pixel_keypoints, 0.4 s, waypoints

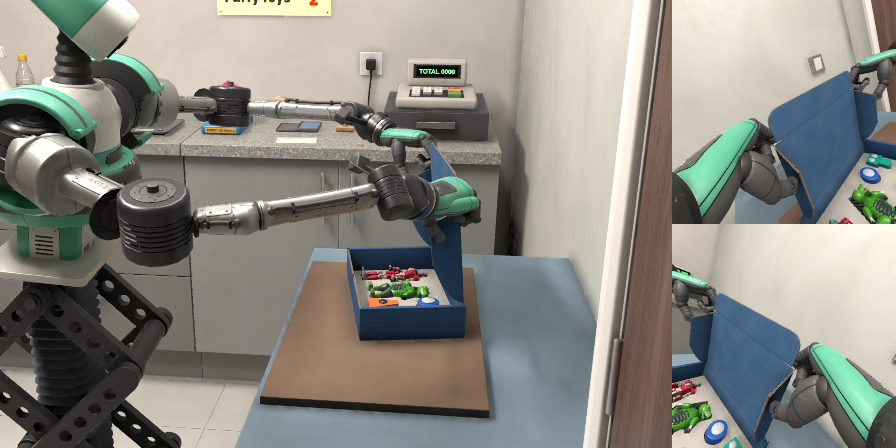R 190 2 1352, 23 61 76, 75 -61 26, 22, tips 14 20 124, 15 72 125, 6 43 74, -10 40 66, -21 39 60. L 174 -85 1604, 29 93 -22, -78 36 50, 23, tips 14 -20 124, 15 -73 126, 6 -43 74, -10 -40 66, -21 -39 60. Camera 654, 0 -95 -32

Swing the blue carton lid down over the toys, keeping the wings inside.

R573460513576538513592517512t502501501i500501500m500500500r500500500l500501499 L547379499557468498573458499t502499501i500500500m500500500r500500500l500500500
